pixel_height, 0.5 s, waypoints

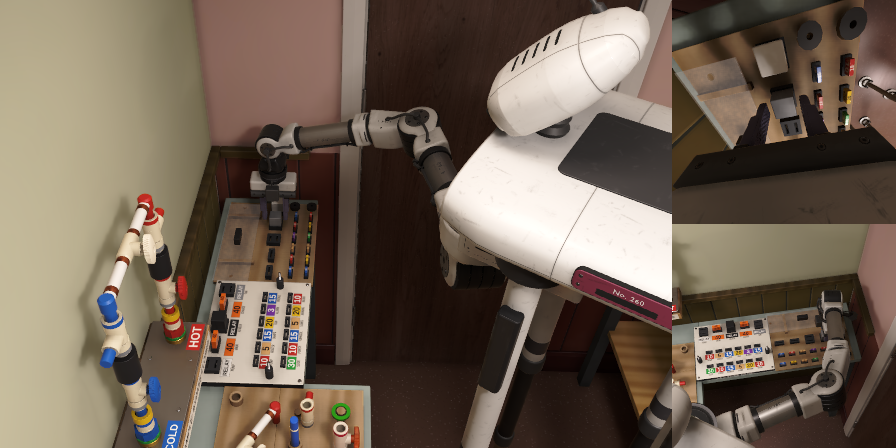R -141 1115 1303, -1 100 -1, 100 1 -3, 43. Base. Camera 1156, 1 66 75, 100 -1 0

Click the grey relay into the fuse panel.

R274215034500500500457 B500500500
